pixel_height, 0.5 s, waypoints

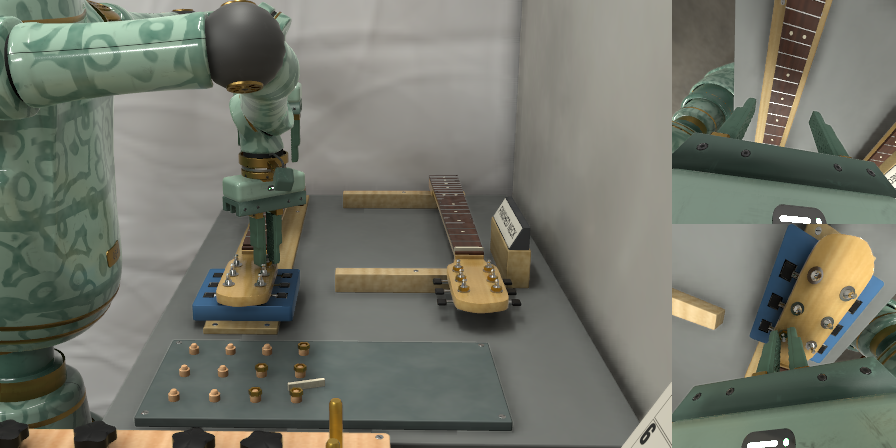R -102 416 1219, 0 100 0, -81 0 -59, 12. L -116 328 1501, 0 100 0, 100 0 -3, 75. Base. Camera 469, 0 29 96, 100 1 0

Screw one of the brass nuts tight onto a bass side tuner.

R265255052500546500488
